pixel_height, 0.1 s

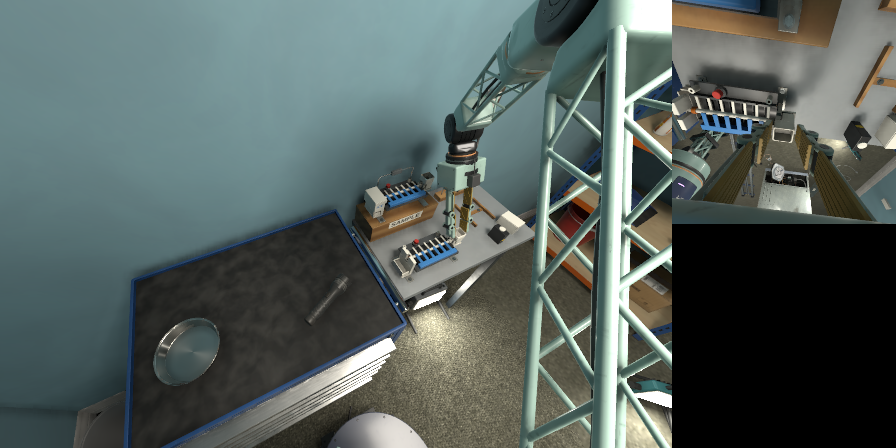R 427 704 546, 17 90 -39, 91 1 42, 47. Camera 819, 0 78 62, 100 0 0

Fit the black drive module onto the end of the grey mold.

R458221138500493498500
